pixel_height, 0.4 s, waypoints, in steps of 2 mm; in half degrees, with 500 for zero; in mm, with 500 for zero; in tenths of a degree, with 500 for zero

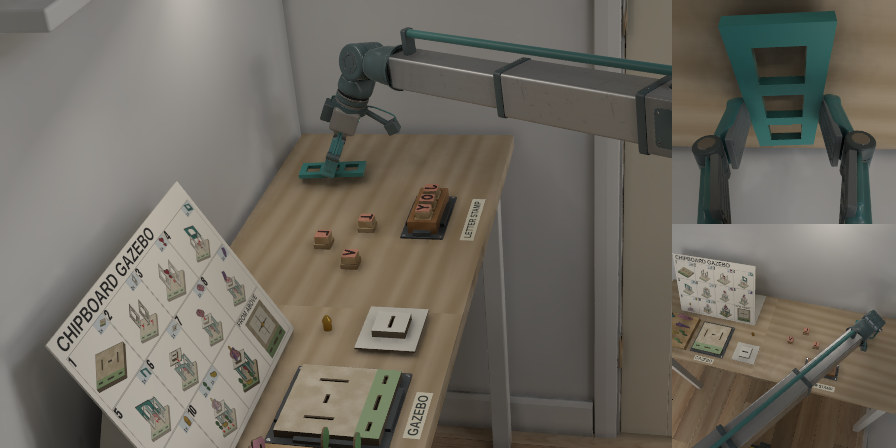R -120 972 1981, -37 93 6, -15 0 -99, 51. Base. Camera 1805, -6 49 87, 99 11 0

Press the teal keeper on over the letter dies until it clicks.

R354150441501564499491
